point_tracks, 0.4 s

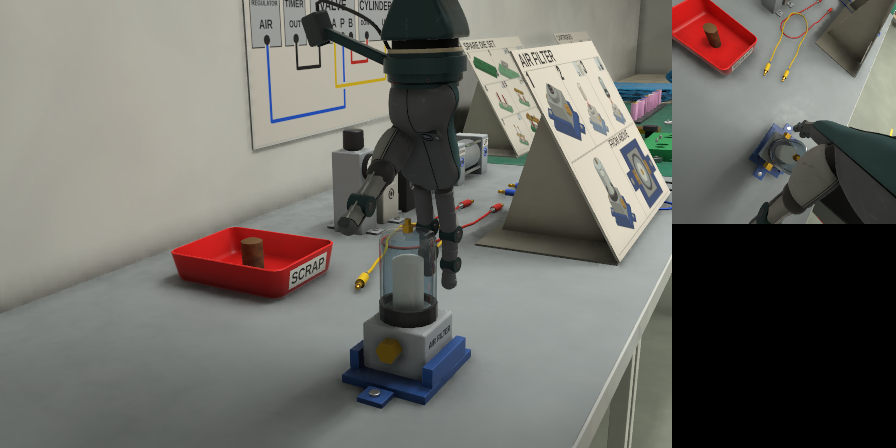R 43 21 569, -35 91 -23, 53 40 75, 96, tips 16 -12 123, 25 135 106, 4 143 111. Camera 297, -3 -96 -27
0: (433.2, 121.7, 0.596)
1: (350.7, 220.4, 0.525)
2: (417.5, 272.3, 0.612)
3: (0.016, -0.012, 0.123)
4: (0.025, 0.135, 0.106)
5: (0.004, 0.143, 0.111)

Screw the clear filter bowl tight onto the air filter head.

0: (430.5, 121.7, 0.597)
1: (354.3, 221.4, 0.523)
2: (416.2, 272.3, 0.613)
3: (0.015, -0.008, 0.124)
4: (0.024, 0.131, 0.109)
5: (0.004, 0.139, 0.114)
